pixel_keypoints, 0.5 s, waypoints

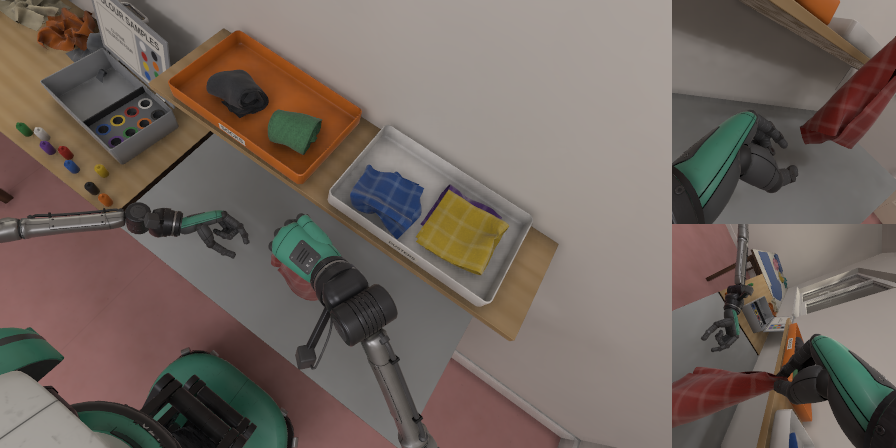R -65 27 615, -2 -18 98, -82 -56 -12, 0, tips 14 39 125, 17 53 126, 6 45 63, -10 43 56, -22 42 51. L -236 54 864, 64 71 28, -65 70 -29, 16, tips 15 -25 124, 15 -69 125, 6 -44 74, -10 -40 66, -22 -39 60. Base. Camera 978, 11 -39 -91

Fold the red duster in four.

R454551500t505531486i507469484m500500500r499500500l500500500 L377481522407544494417532492t500500500i499500500m500500500r500500499l500500499 B500500500
